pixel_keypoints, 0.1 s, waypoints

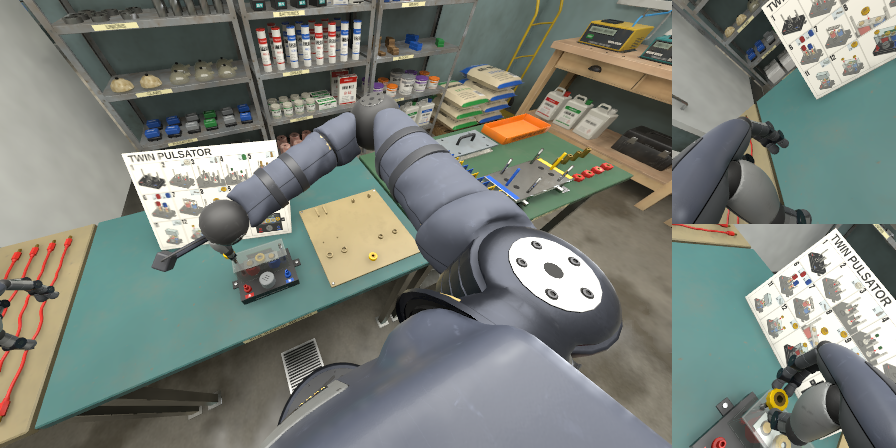R -266 69 552, -1 63 78, -70 -56 44, 19, tips 14 29 124, 24 63 126, 6 63 125, -10 42 56, -22 42 51. L -541 170 403, -2 62 78, 39 73 -57, 75, tips 15 -2 124, 24 -91 126, 7 -92 126, -10 -41 66, -22 -39 59. Base. Head -39 51. Camera 616, 0 -63 -78

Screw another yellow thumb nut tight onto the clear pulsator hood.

R377504542398551540393543528t502514496i499492498m500495499r501499501l501499501 L125601499190682495210601503t500500500i500500500m500500500r500500498l501500500 B500500500 E501500
